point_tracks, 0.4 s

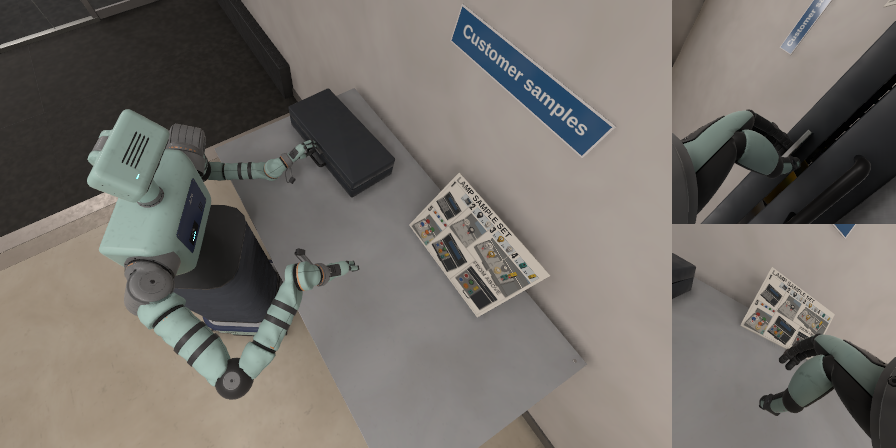R 22 144 1048, 16 21 97, 96 -24 -11, 50, tips 13 8 104, 18 70 105, 3 70 105. L -91 -320 1400, 74 -26 62, -36 62 70, 13, tips 12 -27 105, 17 -52 106, 3 -52 105. Base. Camera 1207, -2 -44 -90
0: (335.9, 265.0, 0.932)
1: (331.3, 270.6, 1.052)
2: (352.4, 265.7, 1.044)
3: (0.013, 0.008, 0.104)
4: (0.018, 0.070, 0.105)
5: (0.003, 0.070, 0.105)
10: (290.3, 151.5, 1.326)
11: (312.4, 150.8, 1.412)
12: (314.8, 144.9, 1.389)
13: (0.012, -0.027, 0.105)
14: (0.017, -0.052, 0.106)
15: (0.003, -0.052, 0.105)
base: (0.000, 0.000, 0.000)

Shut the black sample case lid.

0: (335.9, 265.1, 0.932)
1: (331.3, 270.6, 1.052)
2: (352.4, 265.7, 1.044)
3: (0.013, 0.009, 0.104)
10: (290.2, 152.5, 1.331)
11: (312.2, 151.7, 1.416)
12: (314.5, 145.9, 1.394)
13: (0.012, -0.028, 0.105)
14: (0.017, -0.051, 0.105)
15: (0.003, -0.052, 0.106)
